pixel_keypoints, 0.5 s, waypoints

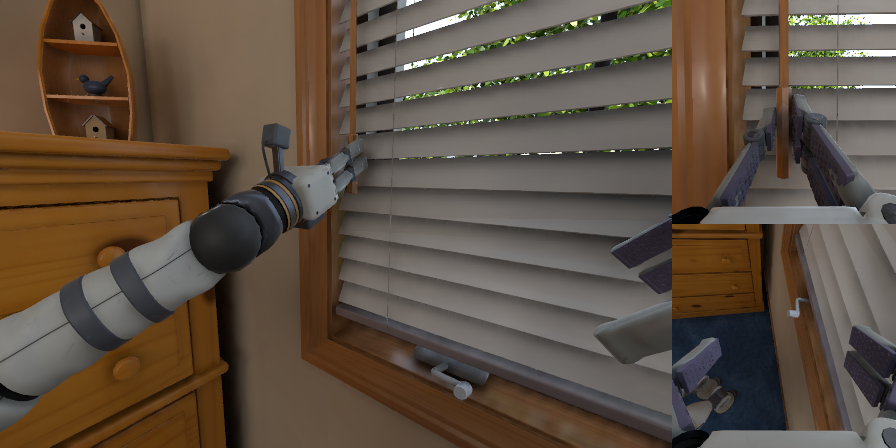R 206 55 211, -38 63 68, 75 -23 62, 120. L 20 -101 447, 57 -50 65, 78 10 -61, 15. Camera 1220, 0 -99 -17

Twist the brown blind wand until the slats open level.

R931432501 L491453445524400512504401483
